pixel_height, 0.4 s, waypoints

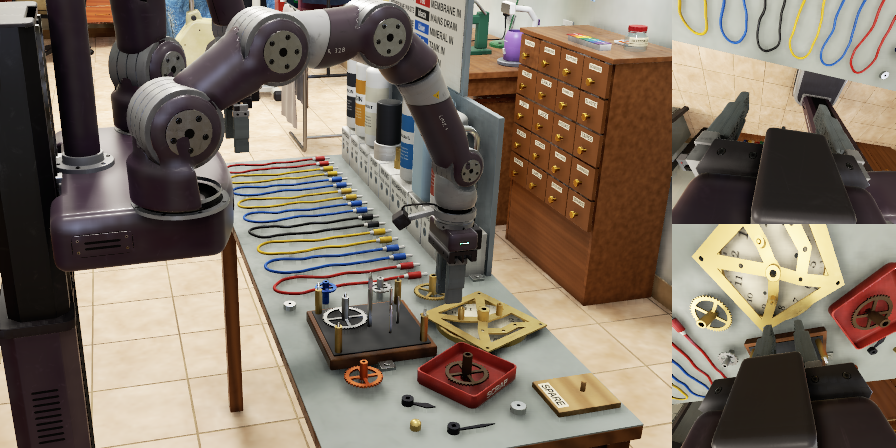R 195 634 1253, -1 100 -1, 25 -1 -97, 29. L -197 476 1610, 0 100 -1, 29 0 -96, 94. Base. Camera 711, 0 38 93, 100 -1 0

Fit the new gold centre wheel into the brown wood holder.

R433258077501500500500 L236138235500500500500 B500500500
